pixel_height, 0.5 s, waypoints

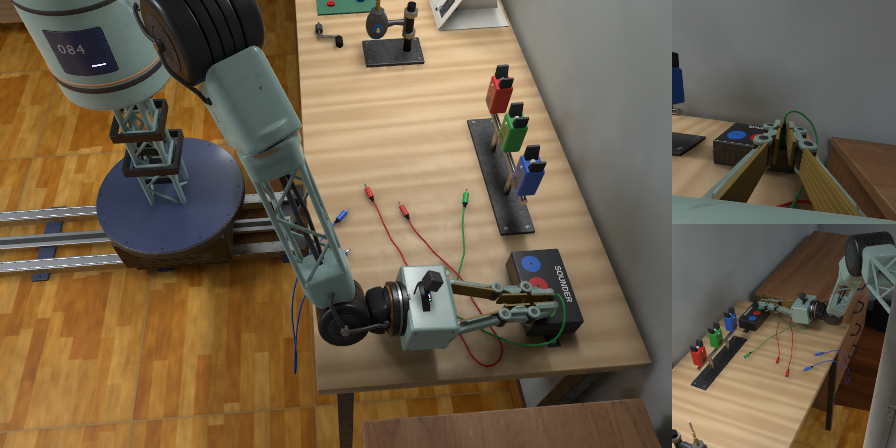R 330 843 412, 99 10 8, 8 0 -100, 10. Camera 920, -2 82 57, 100 2 0

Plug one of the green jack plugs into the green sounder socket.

R539301079500500499517
